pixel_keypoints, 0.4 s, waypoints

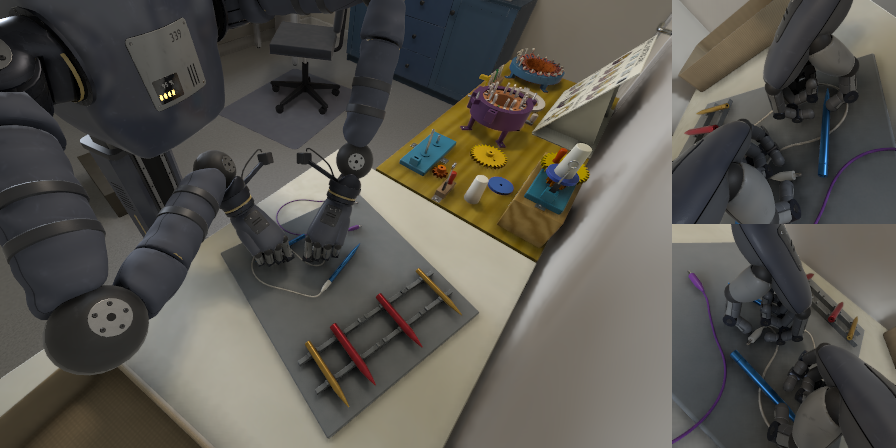R -135 67 707, -3 60 80, 77 53 -37, 6, tips 18 32 106, 18 63 107, 6 43 74, -10 40 66, -21 39 60. L -43 62 722, -13 62 77, 39 -68 62, 8, tips 17 -30 106, 18 -64 108, 7 -43 74, -10 -40 66, -21 -39 60. Base. Camera 603, 7 -64 -76

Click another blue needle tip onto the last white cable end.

R430497509433540509443552506t500499500i500500500m500500500r500500500l501500500 L485492508483534510476550504t500501500i500499500m500500500r500500500l500500500 B500500500
